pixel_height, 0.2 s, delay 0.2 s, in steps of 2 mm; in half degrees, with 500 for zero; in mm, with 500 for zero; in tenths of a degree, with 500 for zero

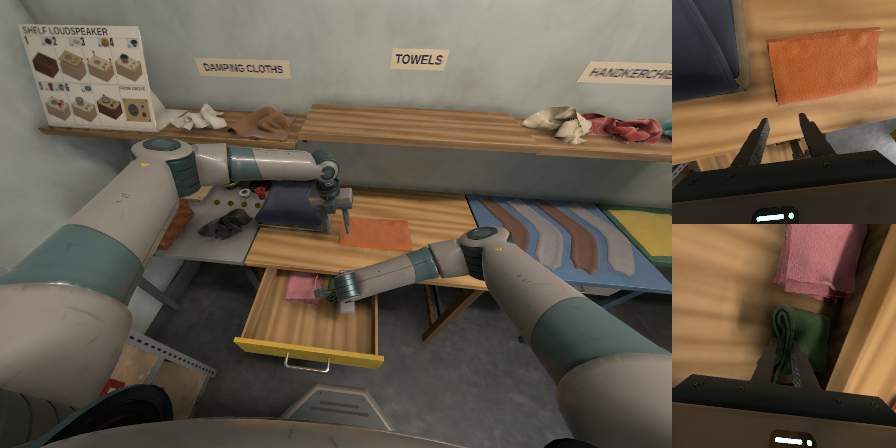R 34 807 367, 0 94 33, 2 -33 94, 25. L 8 596 513, 16 99 -2, 98 -16 -10, 56. Base. Camera 1488, 0 74 67, 100 0 0

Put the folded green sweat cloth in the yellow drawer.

R344297345500500500522 L337229446500500500500 B500500500
